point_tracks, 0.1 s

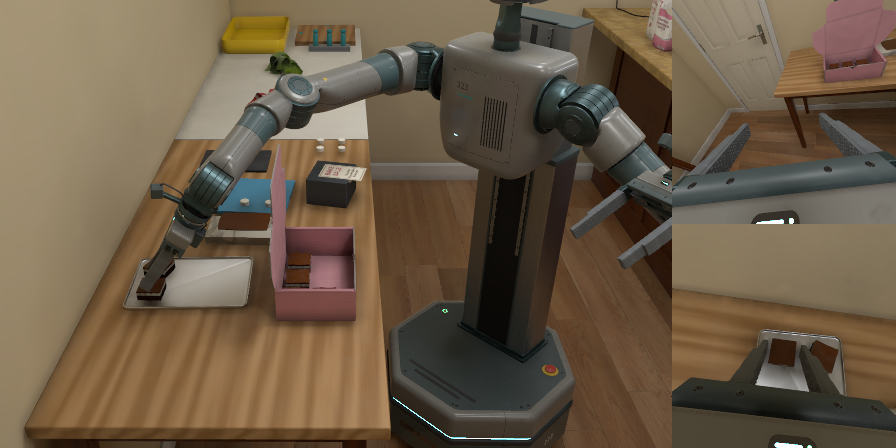R -391 108 1471, -57 71 43, 2 -50 86, 59. L 471 36 1237, -80 60 -1, -28 -35 90, 128. Base. Camera 1708, -1 -86 -51
0: (176.7, 234.3, 1.420)
1: (145.2, 284.8, 1.437)
2: (154.5, 263.7, 1.505)
10: (654.0, 203.1, 1.238)
11: (575.9, 228.7, 1.303)
12: (627.5, 260.0, 1.170)
base: (0.000, 0.000, 0.000)

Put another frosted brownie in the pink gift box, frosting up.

0: (176.7, 244.3, 1.433)
1: (145.7, 293.8, 1.451)
2: (154.5, 273.2, 1.516)
10: (654.1, 203.0, 1.239)
11: (575.9, 228.6, 1.303)
12: (627.6, 259.8, 1.170)
